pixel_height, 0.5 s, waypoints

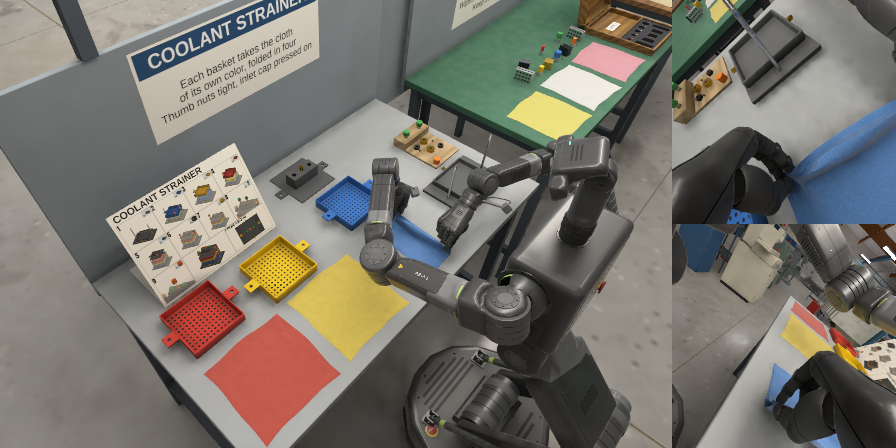R 345 1157 923, -18 97 -19, -66 -26 -70, 0, tips 15 41 122, 16 56 124, 7 45 63, -10 43 56, -22 41 51. L 191 1156 1064, -17 97 -18, -66 -25 -70, 0, tips 16 -45 122, 25 -56 125, 6 -56 124, -10 -43 56, -22 -42 51. Base. Camera 1188, 0 75 66, 100 0 0

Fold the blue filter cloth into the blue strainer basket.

R449246024500500500500t508544468i511456466m500500500r500500500l500500501 L395212025499500501500t508457468i493526486m498525484r500500500l501501500 B500500500
